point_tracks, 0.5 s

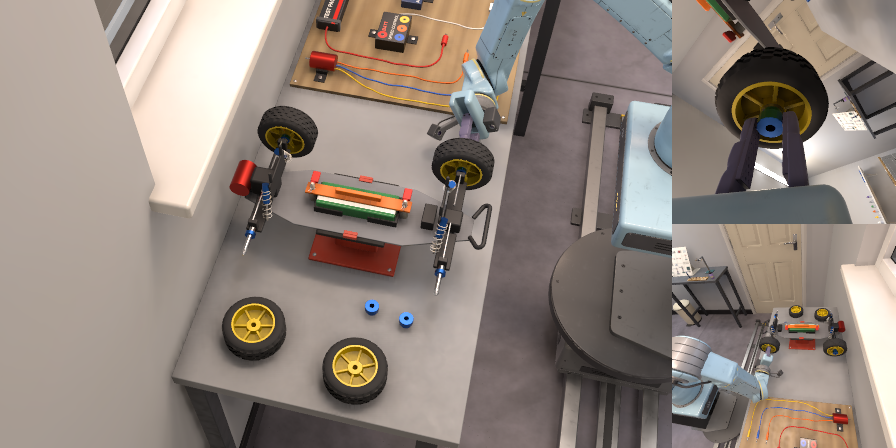R 240 -127 1502, -25 81 -54, 45 58 68, 23. Base. Camera 1301, -2 -55 -83
0: (477.9, 104.1, 1.566)
1: (463.6, 144.8, 1.488)
2: (471.8, 160.2, 1.517)
base: (0.000, 0.000, 0.000)

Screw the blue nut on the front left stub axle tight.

0: (478.9, 105.4, 1.570)
1: (463.6, 144.2, 1.487)
2: (473.8, 163.4, 1.524)
